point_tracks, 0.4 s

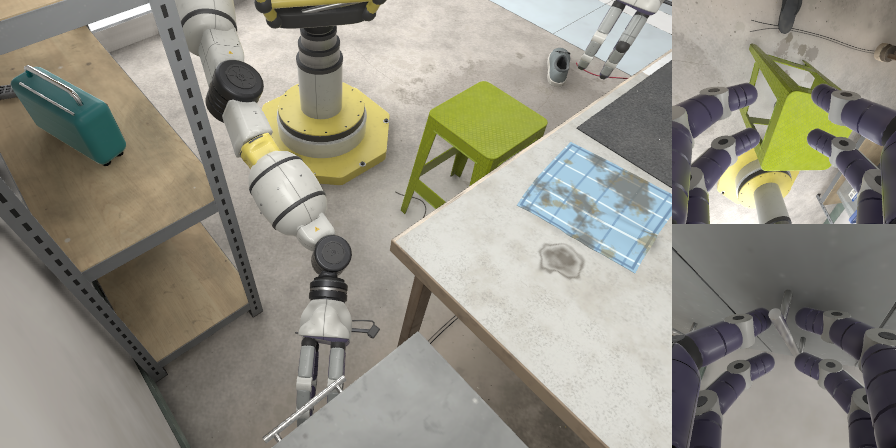R -34 394 964, -7 95 -30, -3 -31 -95, 24, tips 30 -25 234, 29 25 235, -29 26 234, -29 -25 234. L 706 -436 1283, -24 74 63, -52 45 -73, 60, tips 30 43 235, 29 -43 235, -29 -43 235, -29 42 235. Camera 1076, -1 -60 -80
0: (322.7, 356.2, 1.001)
1: (319.0, 416.7, 0.985)
2: (317.6, 418.5, 0.943)
3: (0.030, -0.025, 0.234)
4: (0.029, 0.025, 0.235)
5: (-0.029, 0.026, 0.234)
6: (-0.029, -0.025, 0.234)
10: (625.1, 16.0, 1.207)
11: (595.5, 64.2, 1.254)
12: (598.9, 58.1, 1.312)
13: (0.030, 0.043, 0.235)
14: (0.029, -0.043, 0.235)
15: (-0.029, -0.043, 0.235)
16: (-0.029, 0.042, 0.235)

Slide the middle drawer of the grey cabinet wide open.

0: (323.2, 357.8, 1.004)
1: (319.3, 418.4, 0.981)
2: (318.4, 419.7, 0.953)
3: (0.030, -0.017, 0.234)
4: (0.029, 0.017, 0.235)
5: (-0.029, 0.019, 0.234)
6: (-0.029, -0.017, 0.235)
10: (625.1, 16.0, 1.207)
11: (595.4, 64.2, 1.254)
12: (598.9, 58.1, 1.312)
